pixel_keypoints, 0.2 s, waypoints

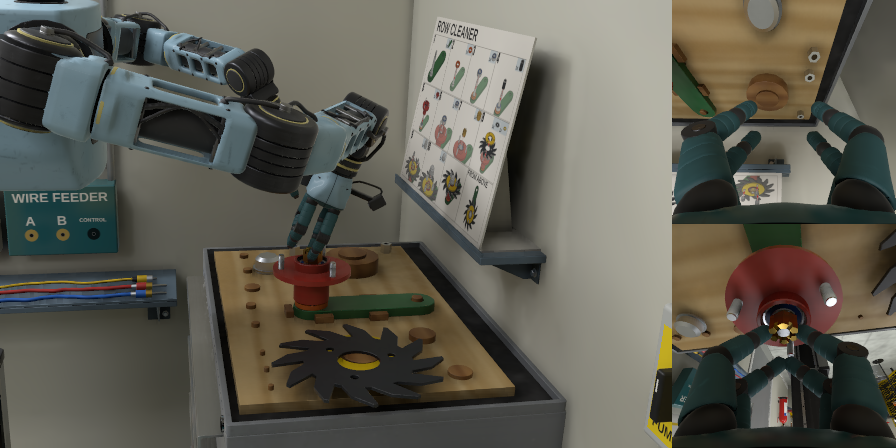R -53 33 1325, -41 87 27, 2 30 -95, 21, tips 18 -19 131, 19 19 131, -19 7 127, -19 -5 127. L -67 -78 1535, 39 85 35, -19 -30 94, 53, tips 18 35 131, 19 -35 131, -19 -34 131, -19 34 131. Base. Camera 563, 4 -95 -30

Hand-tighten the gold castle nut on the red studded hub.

R497430500467523501466536497t500498500i500502500m500502500r500498500 L437349500460427501466443498t500500500i500500500m500500500r500500500 B501500500
